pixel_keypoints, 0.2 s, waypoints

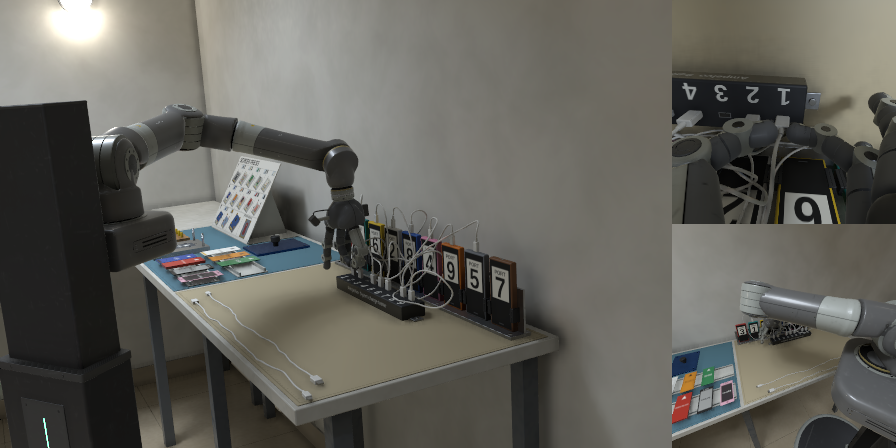R 42 108 1894, 13 98 17, -43 -10 90, 8, tips 0 -18 159, 30 95 176, 0 13 161, -30 95 176. Base. Camera 537, -7 -98 -19

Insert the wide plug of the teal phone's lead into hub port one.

R508483498517552497511549501t500498498i500527483m500506499r500529482 B500500500
